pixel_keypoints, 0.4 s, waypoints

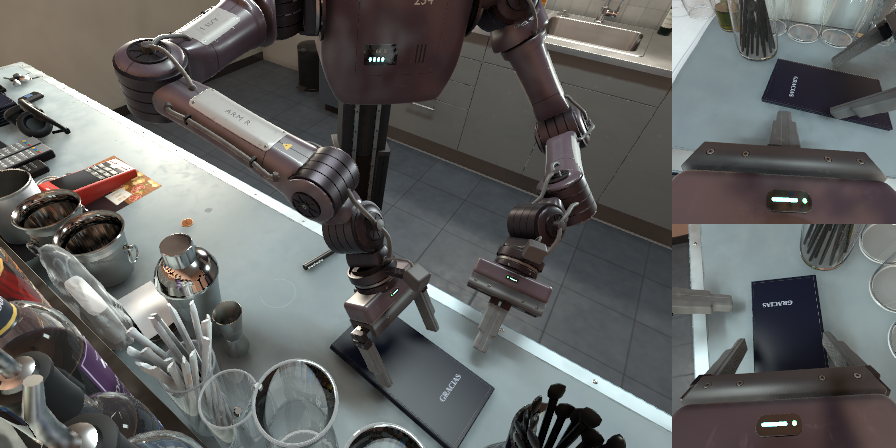R 108 186 573, 40 87 29, -68 50 -54, 110. L 224 184 592, -46 88 -11, -84 -39 37, 0. Camera 563, 3 -72 -69

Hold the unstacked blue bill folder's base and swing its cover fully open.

R544592506 L675572500636670501652682498
